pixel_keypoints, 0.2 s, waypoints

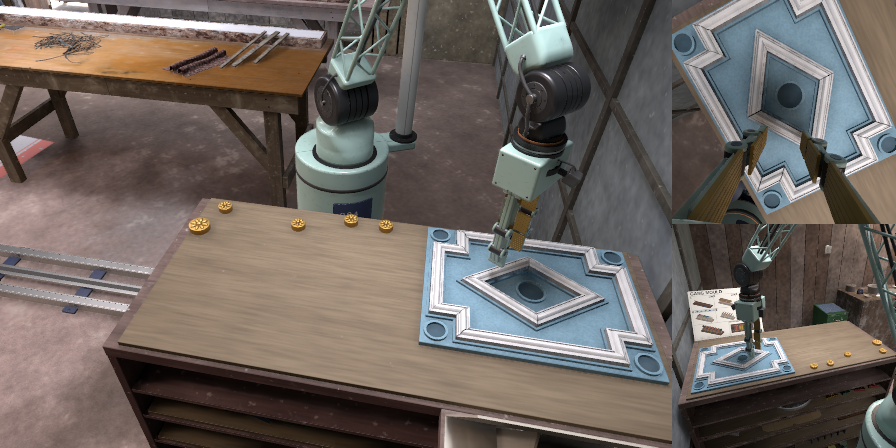R 355 47 1024, 0 77 63, -72 44 -53, 58. Base. Camera 786, 1 -77 -64

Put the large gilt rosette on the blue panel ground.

R654457509651513509630538509 B500500500
